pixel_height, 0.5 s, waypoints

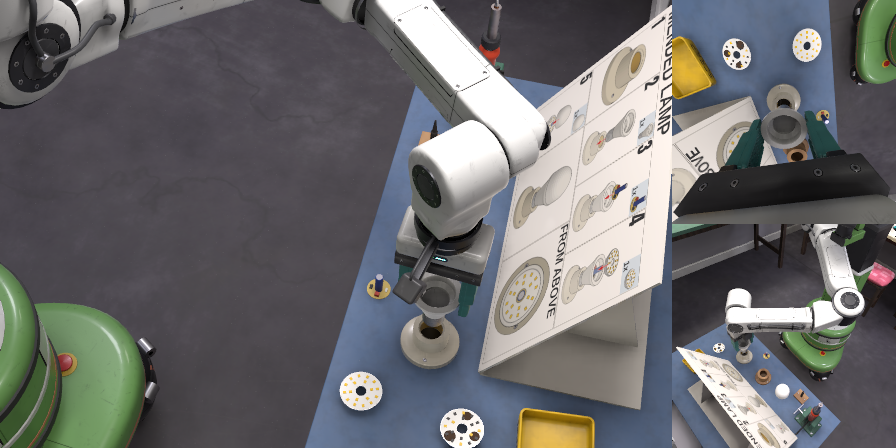R 112 1012 622, -1 100 0, -95 0 32, 57. Camera 1126, 0 82 58, 100 0 0

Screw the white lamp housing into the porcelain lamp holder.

R435299103500500500492
